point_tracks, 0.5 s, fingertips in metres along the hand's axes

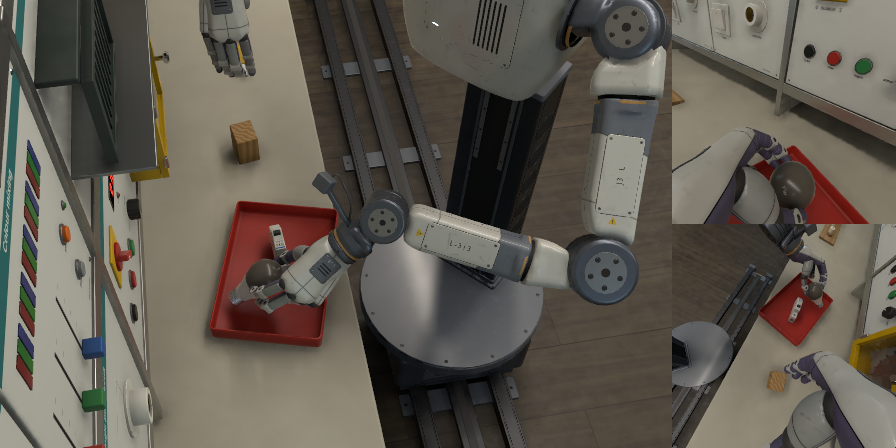R -151 -314 1439, 11 15 98, 5 99 -16, 96, tips 15 -12 123, 21 106 124, 4 106 125, -13 107 122, -28 104 102. L -107 88 1356, -64 17 75, 44 -73 53, 50, tips 15 -9 124, 24 -75 125, 6 -74 125, -11 -43 56, -22 -42 51. Base. Camera 1225, 0 -59 -81
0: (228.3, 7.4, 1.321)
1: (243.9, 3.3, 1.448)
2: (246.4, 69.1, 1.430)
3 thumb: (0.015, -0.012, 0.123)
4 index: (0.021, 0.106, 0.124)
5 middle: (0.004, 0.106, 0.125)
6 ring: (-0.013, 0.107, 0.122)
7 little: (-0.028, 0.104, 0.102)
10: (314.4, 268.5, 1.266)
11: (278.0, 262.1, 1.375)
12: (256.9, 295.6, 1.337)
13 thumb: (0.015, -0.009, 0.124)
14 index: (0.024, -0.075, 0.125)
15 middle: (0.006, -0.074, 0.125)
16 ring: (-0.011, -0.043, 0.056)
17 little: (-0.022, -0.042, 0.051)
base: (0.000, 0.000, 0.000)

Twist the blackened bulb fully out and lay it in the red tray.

0: (228.3, 7.5, 1.321)
1: (243.9, 3.4, 1.448)
2: (246.4, 69.1, 1.430)
10: (326.7, 285.4, 1.292)
11: (287.8, 281.3, 1.396)
12: (271.8, 307.6, 1.367)
13 thumb: (0.017, -0.031, 0.122)
14 index: (0.023, -0.064, 0.123)
15 middle: (0.006, -0.065, 0.122)
